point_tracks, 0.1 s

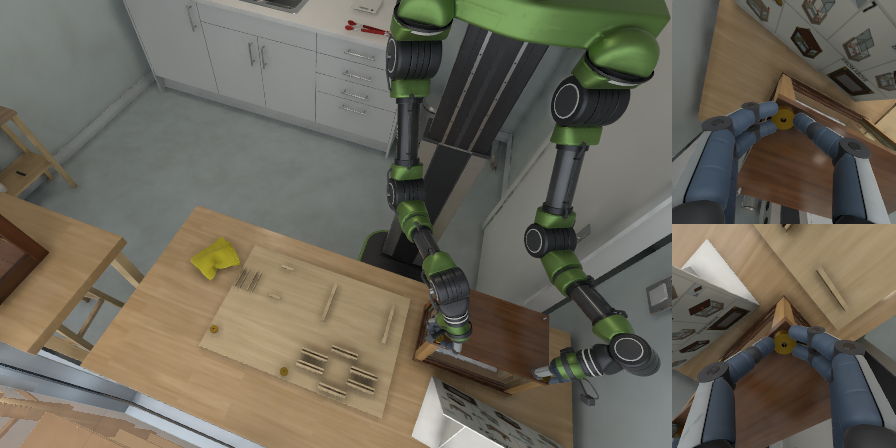R 289 316 978, -6 54 84, -54 -73 43, 16, tips 0 -19 144, 12 14 145, -12 15 146. L 564 407 939, -5 55 83, -100 1 -6, 16, tips 0 18 144, 12 -15 145, -12 -14 145. Base. Camera 2038, 6 -55 -83
0: (453.5, 323.5, 0.878)
1: (443.0, 342.0, 0.971)
2: (434.4, 330.8, 0.986)
3: (0.000, -0.019, 0.144)
4: (0.012, 0.014, 0.145)
5: (-0.012, 0.015, 0.146)
10: (572.8, 365.2, 0.839)
11: (538.9, 375.0, 0.938)
12: (551.8, 374.6, 0.940)
13: (0.000, 0.018, 0.144)
14: (0.012, -0.015, 0.145)
15: (-0.012, -0.014, 0.145)
base: (0.000, 0.000, 0.000)

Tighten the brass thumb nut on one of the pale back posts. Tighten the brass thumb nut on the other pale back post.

0: (454.1, 322.5, 0.879)
1: (443.4, 342.6, 0.969)
2: (435.5, 329.9, 0.988)
3: (0.000, -0.020, 0.144)
4: (0.012, 0.016, 0.145)
5: (-0.012, 0.018, 0.146)
10: (574.0, 365.4, 0.838)
11: (538.7, 374.2, 0.938)
12: (553.0, 375.7, 0.938)
13: (0.000, 0.020, 0.144)
14: (0.012, -0.016, 0.145)
15: (-0.012, -0.016, 0.145)
